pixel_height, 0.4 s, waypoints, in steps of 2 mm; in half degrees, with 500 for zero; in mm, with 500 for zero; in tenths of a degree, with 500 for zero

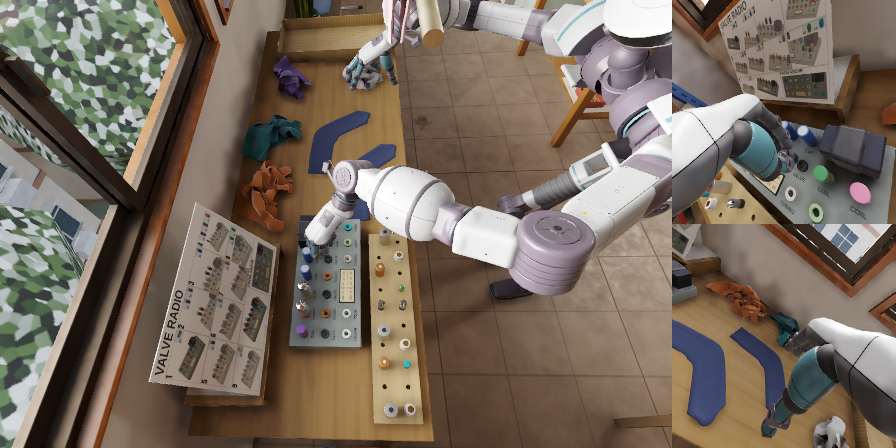R 65 815 1033, 0 100 0, -100 0 -4, 119, tips 21 -14 152, 30 130 154, 6 130 155. L -99 924 477, 0 100 0, 68 0 73, 10, tips 22 -40 153, 33 -71 154, 9 -71 155. Base. Camera 1867, -6 86 51, 100 7 0

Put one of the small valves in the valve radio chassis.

R372082526i500500500m500500500 L325245467500500499490t499490497i499505498m500507497 B500500500
